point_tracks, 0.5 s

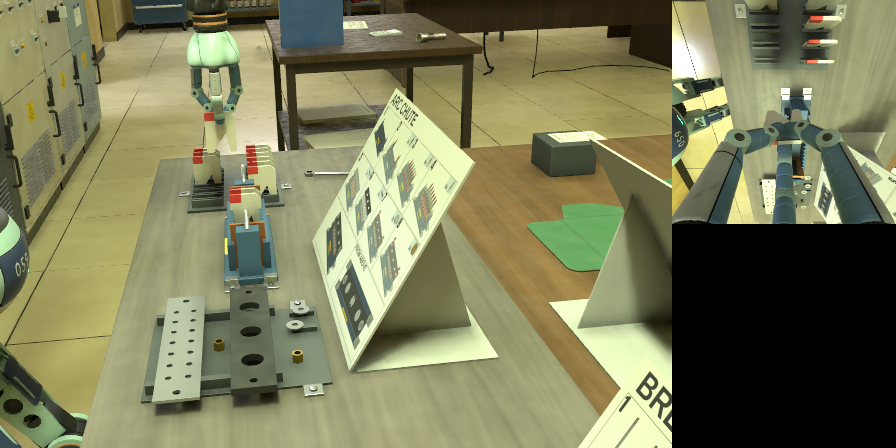R -210 -196 1383, 4 92 38, 92 11 -36, 0, tips 0 -6 146, 6 3 145, -10 7 146. Base. Camera 530, -3 -93 -37
0: (211.6, 46.4, 1.338)
1: (213.1, 113.6, 1.387)
2: (223.0, 114.3, 1.380)
3: (0.000, -0.006, 0.146)
4: (0.006, 0.003, 0.145)
5: (-0.010, 0.007, 0.146)
base: (0.000, 0.000, 0.000)

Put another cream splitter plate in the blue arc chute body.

0: (230.8, 62.2, 1.241)
1: (228.5, 133.8, 1.291)
2: (245.8, 135.1, 1.279)
3: (0.000, 0.011, 0.135)
4: (-0.015, -0.008, 0.130)
5: (0.014, -0.008, 0.128)
